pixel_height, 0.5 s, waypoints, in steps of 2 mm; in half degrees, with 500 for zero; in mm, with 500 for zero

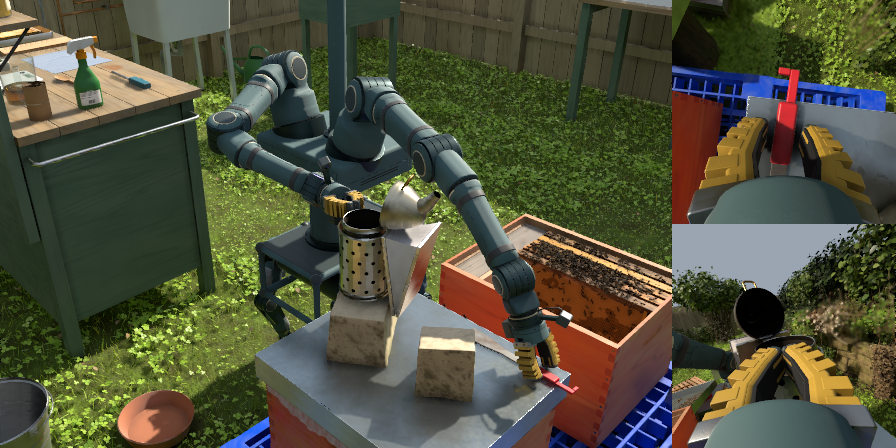R 23 694 1325, 40 -21 -89, -91 -1 -41, 0. L 408 960 1113, 31 88 -35, -75 0 -66, 36. Camera 1620, -1 48 88, 100 2 0

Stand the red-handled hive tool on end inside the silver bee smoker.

R351210459502500500501 L540367330500500500477
